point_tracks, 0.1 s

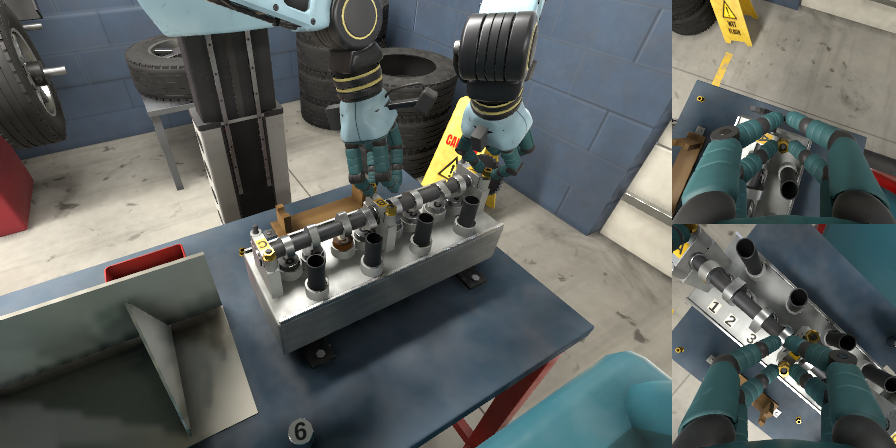R 68 -61 543, 27 78 56, -33 62 -71, 2, tips 19 -10 129, 19 8 129, -19 13 130, -19 -13 131. L 249 -100 582, 35 40 85, 73 45 -51, 2, tips 19 9 129, 19 -8 129, -19 -13 131, -19 12 131. Base. Camera 509, 0 -75 -66
0: (363.0, 102.5, 0.476)
1: (383.5, 177.5, 0.551)
2: (379.8, 185.8, 0.535)
3: (0.019, -0.010, 0.129)
4: (0.019, 0.008, 0.129)
5: (-0.019, 0.013, 0.130)
6: (-0.019, -0.013, 0.131)
10: (494.6, 109.0, 0.481)
11: (500.0, 162.1, 0.577)
12: (486.9, 157.1, 0.588)
13: (0.019, 0.009, 0.129)
14: (0.019, -0.008, 0.129)
15: (-0.019, -0.013, 0.131)
16: (-0.019, 0.012, 0.131)
base: (0.000, 0.000, 0.000)

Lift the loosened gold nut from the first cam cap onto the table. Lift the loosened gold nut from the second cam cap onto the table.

0: (363.1, 106.0, 0.465)
1: (378.8, 173.3, 0.556)
2: (384.1, 180.7, 0.542)
3: (0.019, -0.001, 0.126)
4: (0.019, -0.004, 0.124)
5: (-0.019, -0.003, 0.123)
6: (-0.019, 0.005, 0.123)
10: (517.8, 114.1, 0.471)
11: (494.3, 158.9, 0.584)
12: (481.2, 157.9, 0.586)
13: (0.019, 0.001, 0.125)
14: (0.019, 0.004, 0.123)
15: (-0.019, 0.004, 0.123)
16: (-0.019, -0.004, 0.122)
